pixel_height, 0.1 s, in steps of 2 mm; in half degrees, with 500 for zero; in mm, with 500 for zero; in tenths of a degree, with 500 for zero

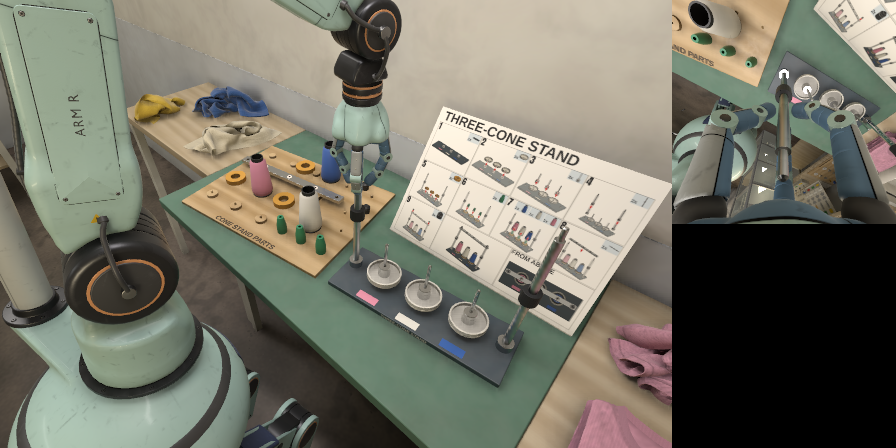R 36 384 549, 0 100 0, 77 0 -64, 22, tips 0 -19 146, 16 9 146, -16 10 146. Base. Camera 1397, -1 66 75, 100 1 0

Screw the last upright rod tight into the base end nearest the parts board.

R358180507500444500501t500499500i501500500m499501500 B500500500
